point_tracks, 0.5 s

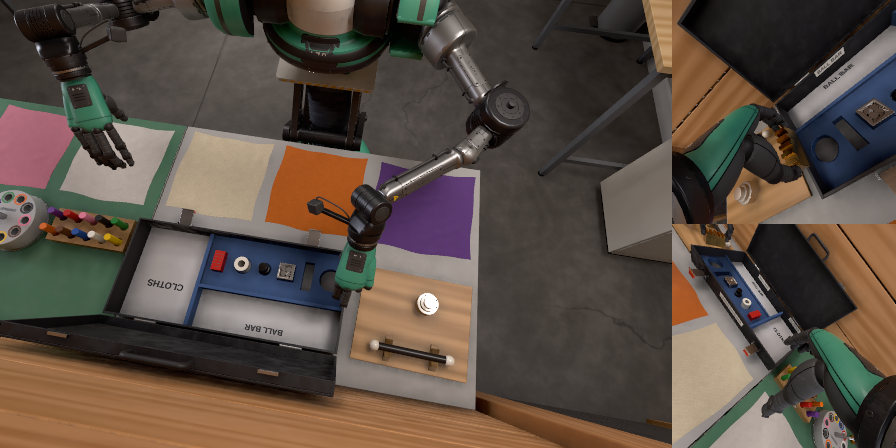R -452 -182 730, -1 35 94, 27 90 -33, 96, tips 15 -12 123, 21 106 124, 4 106 125, -13 107 122, -28 104 102. L 22 124 765, 0 35 94, 25 -91 34, 64, tips 15 -6 125, 24 -85 126, 6 -85 125, -10 -42 56, -22 -42 51. Base. Camera 1687, 1 -35 -94
0: (85.8, 99.3, 0.617)
1: (121.9, 116.2, 0.749)
2: (125.4, 160.7, 0.711)
3: (0.015, -0.012, 0.123)
4: (0.021, 0.106, 0.124)
5: (0.004, 0.106, 0.125)
6: (-0.013, 0.107, 0.122)
7: (-0.028, 0.104, 0.102)
10: (346.9, 265.8, 0.653)
11: (349.3, 260.6, 0.779)
12: (340.4, 296.6, 0.751)
13: (0.015, -0.006, 0.125)
14: (0.024, -0.085, 0.126)
15: (0.006, -0.085, 0.125)
16: (-0.010, -0.042, 0.056)
17: (-0.022, -0.042, 0.051)
base: (0.000, 0.000, 0.000)

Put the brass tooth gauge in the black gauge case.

0: (85.7, 98.9, 0.617)
1: (121.8, 115.9, 0.749)
2: (125.2, 160.4, 0.710)
10: (304.4, 256.3, 0.672)
11: (311.4, 255.9, 0.797)
12: (305.8, 285.0, 0.772)
13: (0.017, -0.042, 0.119)
14: (0.023, -0.068, 0.125)
15: (0.005, -0.067, 0.121)
16: (-0.011, -0.042, 0.056)
17: (-0.021, -0.041, 0.051)
